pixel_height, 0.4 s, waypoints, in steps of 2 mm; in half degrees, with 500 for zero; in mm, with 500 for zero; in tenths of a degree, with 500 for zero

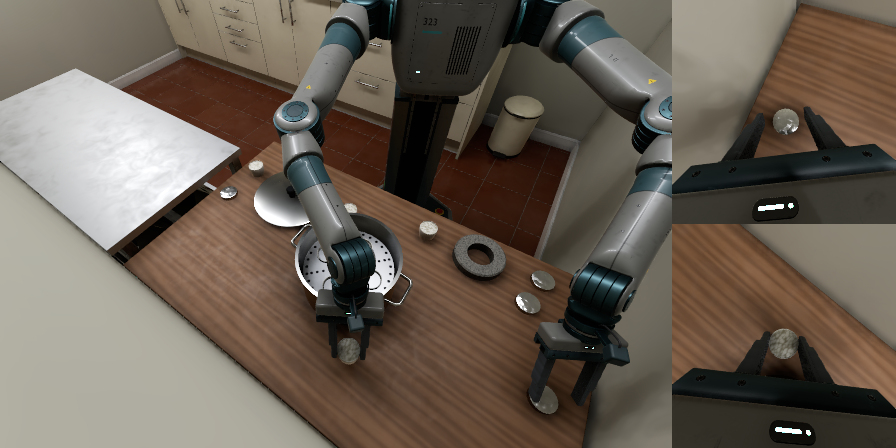R 3 714 184, -3 94 -34, -100 0 8, 51. L 424 723 97, -4 87 -49, -100 0 8, 73. Base. Camera 1586, -3 80 60, 100 4 0

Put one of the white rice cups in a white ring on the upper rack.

R343315501500500500499 L556394431 B500500500
